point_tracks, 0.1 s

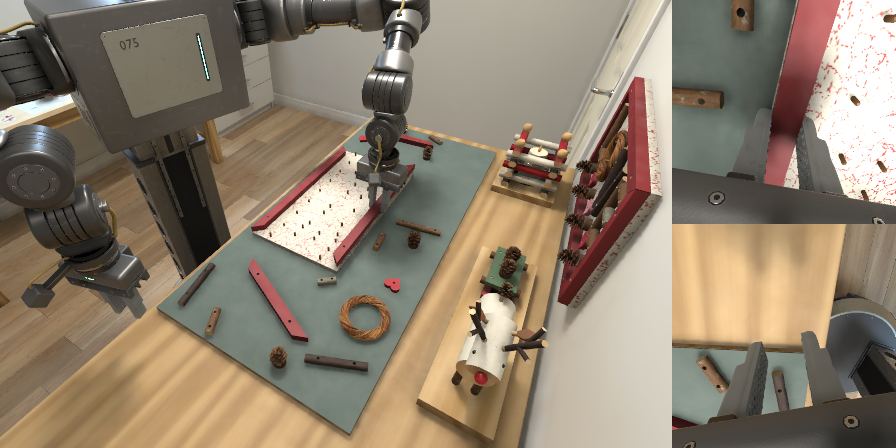R -357 144 623, 0 74 67, -97 -17 19, 29. L 106 -49 909, 0 74 68, -86 -35 38, 21. Base. Camera 630, 0 -74 -68
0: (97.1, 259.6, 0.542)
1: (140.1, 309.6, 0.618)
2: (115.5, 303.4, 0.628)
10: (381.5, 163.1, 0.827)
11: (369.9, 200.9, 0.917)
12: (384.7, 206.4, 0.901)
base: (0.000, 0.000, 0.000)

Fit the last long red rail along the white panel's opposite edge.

0: (97.1, 259.6, 0.542)
1: (140.1, 309.5, 0.619)
2: (115.5, 303.3, 0.628)
10: (381.3, 165.0, 0.831)
11: (373.5, 203.9, 0.916)
12: (380.7, 206.6, 0.908)
